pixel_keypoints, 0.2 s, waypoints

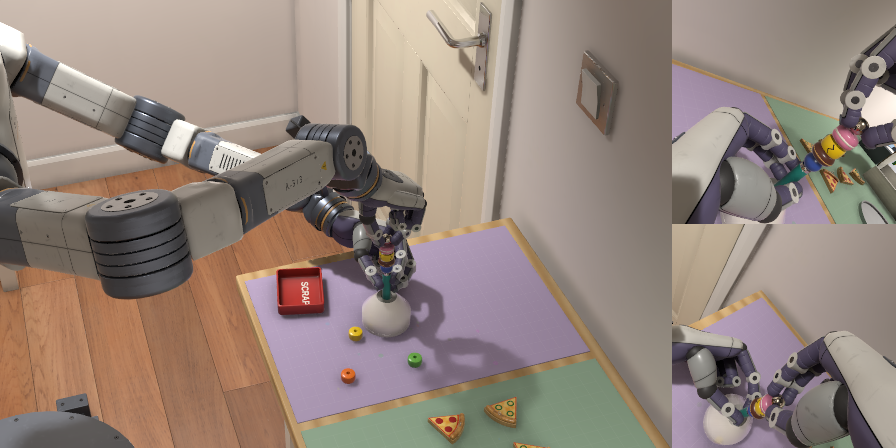R 71 16 1564, 1 78 63, 82 -36 44, 6, tips 16 35 124, 24 57 126, 6 56 125, -10 40 62, -21 40 56. L 74 83 1627, 10 78 -62, -99 8 -7, 6, tips 16 -35 124, 25 -56 126, 6 -57 125, -10 -43 56, -22 -42 51. Camera 1973, -1 -77 -63

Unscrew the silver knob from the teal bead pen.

R552414499547523499554511500t500510497i499494498m500495498r500500497l500500499 L539488500543584500557583500t503481493i497511496m500506497r500500500l500500500
